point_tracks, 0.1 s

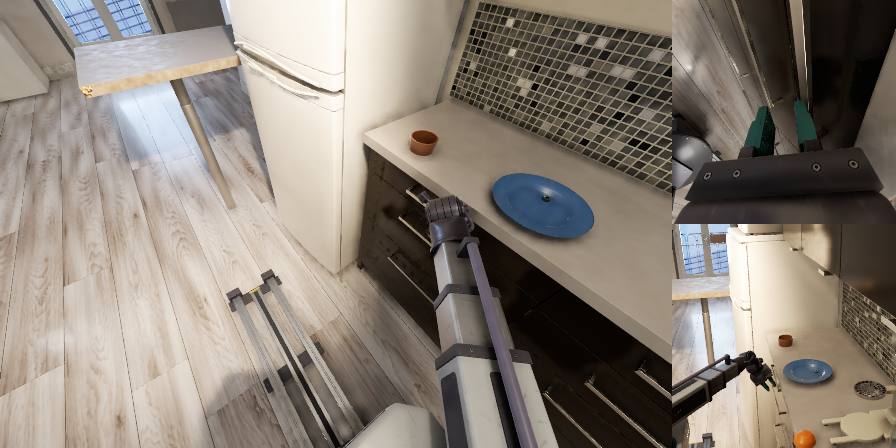R 317 32 709, 45 31 84, 69 -72 -11, 27. Base. Camera 1361, 0 -65 -76
0: (446.0, 220.9, 0.608)
1: (443.5, 240.5, 0.712)
2: (456.0, 228.3, 0.707)
base: (0.000, 0.000, 0.000)

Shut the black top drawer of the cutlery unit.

0: (446.0, 220.9, 0.609)
1: (443.6, 240.4, 0.712)
2: (456.1, 228.2, 0.707)
